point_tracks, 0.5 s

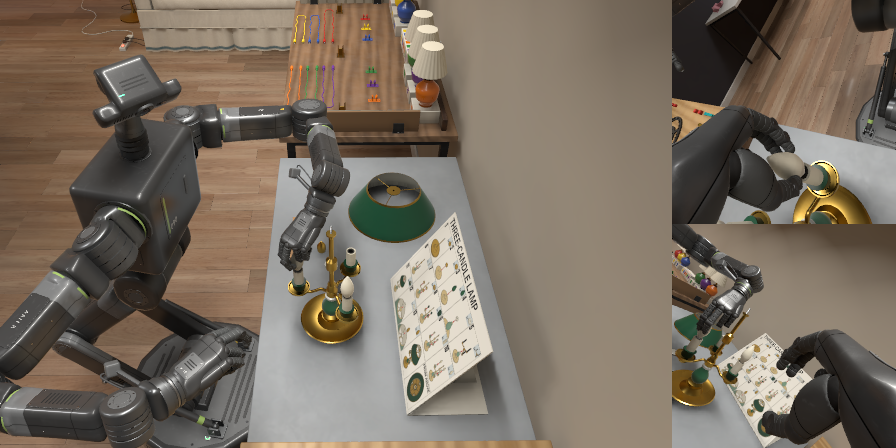R -191 243 992, 43 22 87, 51 -86 -3, 49, tips 15 15 124, 24 79 125, 6 78 125, -10 40 66, -22 39 60. L -95 84 1306, 0 73 68, 68 -50 54, 24, tips 16 -27 124, 24 -66 125, 6 -67 125, -10 -42 56, -22 -42 51. Base. Camera 1197, 0 -73 -69
0: (188.1, 353.7, 0.887)
1: (222.4, 370.4, 0.993)
2: (241.1, 338.6, 0.991)
3: (0.015, 0.015, 0.124)
4: (0.024, 0.079, 0.125)
5: (0.006, 0.078, 0.125)
6: (-0.010, 0.040, 0.066)
7: (-0.022, 0.039, 0.060)
10: (293.5, 221.4, 1.224)
11: (302.5, 252.7, 1.318)
12: (289.4, 262.5, 1.294)
13: (0.016, -0.027, 0.124)
14: (0.024, -0.066, 0.125)
15: (0.006, -0.067, 0.125)
16: (-0.010, -0.042, 0.056)
17: (-0.022, -0.042, 0.051)
base: (0.000, 0.000, 0.000)

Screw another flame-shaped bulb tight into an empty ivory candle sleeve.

0: (188.1, 353.9, 0.887)
1: (222.4, 370.5, 0.993)
2: (241.1, 338.8, 0.991)
4: (0.024, 0.078, 0.125)
7: (-0.021, 0.039, 0.060)
10: (293.4, 221.9, 1.222)
11: (302.3, 252.3, 1.318)
12: (289.6, 263.4, 1.291)
13: (0.016, -0.026, 0.124)
14: (0.024, -0.067, 0.125)
15: (0.006, -0.068, 0.125)
16: (-0.010, -0.043, 0.056)
17: (-0.021, -0.041, 0.052)
